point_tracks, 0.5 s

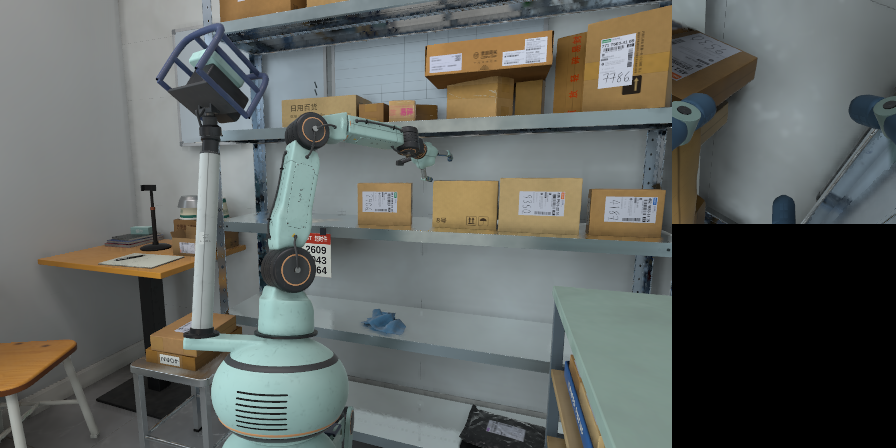R 363 -221 1513, 54 17 82, 30 -95 0, 96, tips 0 -57 147, 48 28 147, -48 28 147. Base. Camera 1169, -2 -99 -15
0: (421.5, 152.9, 1.415)
1: (428.9, 178.1, 1.513)
2: (438.2, 148.0, 1.514)
3: (0.000, -0.057, 0.147)
4: (0.048, 0.028, 0.147)
5: (-0.048, 0.028, 0.147)
base: (0.000, 0.000, 0.000)

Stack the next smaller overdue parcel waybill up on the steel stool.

0: (419.6, 153.4, 1.425)
1: (429.9, 175.9, 1.524)
2: (443.1, 148.0, 1.503)
3: (0.000, -0.054, 0.146)
4: (0.046, 0.027, 0.146)
5: (-0.047, 0.027, 0.146)
